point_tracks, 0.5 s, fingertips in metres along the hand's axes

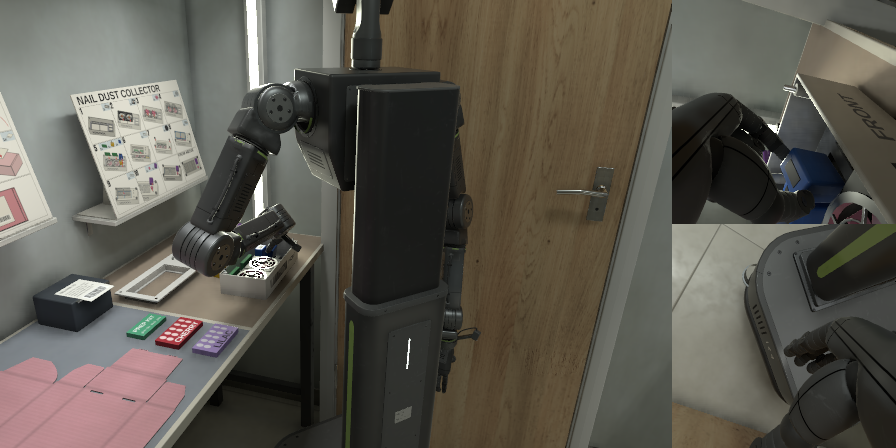R 326 438 1452, 28 60 75, -44 78 -45, 81, tips 13 -10 103, 18 89 104, 3 90 105, -11 90 102, -24 88 86. L -186 63 1445, -46 64 61, -33 52 -79, 19, tips 13 -18 104, 12 -61 106, 5 -37 53, -8 -36 47, -18 -35 43. Base. Camera 1400, 2 -93 -36
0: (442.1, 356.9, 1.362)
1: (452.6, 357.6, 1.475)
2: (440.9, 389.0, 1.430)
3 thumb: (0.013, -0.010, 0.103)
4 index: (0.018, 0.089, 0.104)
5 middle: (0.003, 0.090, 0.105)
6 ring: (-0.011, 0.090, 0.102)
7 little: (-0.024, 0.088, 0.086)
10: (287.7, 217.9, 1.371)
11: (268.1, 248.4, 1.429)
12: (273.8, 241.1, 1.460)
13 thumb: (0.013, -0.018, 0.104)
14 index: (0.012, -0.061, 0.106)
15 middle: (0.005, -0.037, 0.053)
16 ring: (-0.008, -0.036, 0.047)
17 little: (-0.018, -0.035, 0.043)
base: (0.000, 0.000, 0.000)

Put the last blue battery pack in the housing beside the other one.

10: (282.7, 214.2, 1.390)
11: (267.8, 248.0, 1.443)
12: (271.1, 244.3, 1.463)
13 thumb: (0.013, -0.036, 0.099)
14 index: (0.015, -0.041, 0.100)
16 ring: (-0.008, -0.035, 0.048)
